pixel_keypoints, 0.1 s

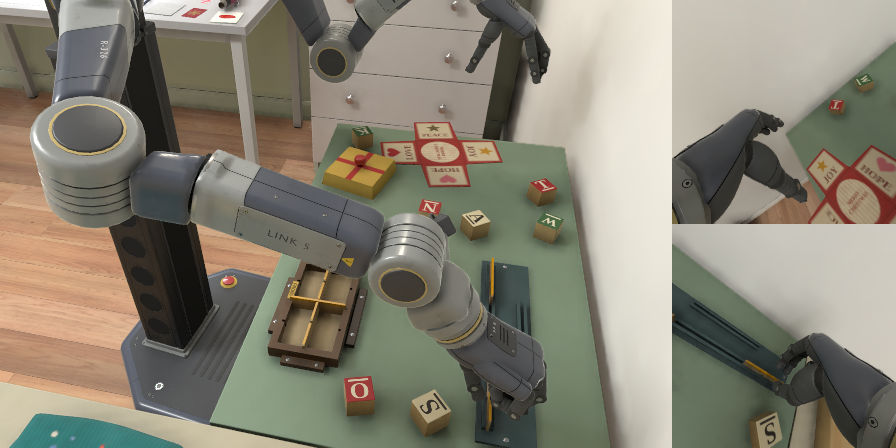R 183 197 657, 1 76 65, 98 13 -16, 16, tips 15 31 124, 23 63 126, 6 63 125, -10 40 66, -21 39 60. L 303 -276 1027, 0 76 65, -95 -21 25, 96, tips 15 12 123, 21 -106 124, 4 -106 125, -13 -107 122, -28 -104 102. Base. Camera 626, -1 -76 -65

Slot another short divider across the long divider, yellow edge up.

R673664516636757514672767513t500500500i500500500r500500500l500500500 L679171500634265500698278500 B500500500
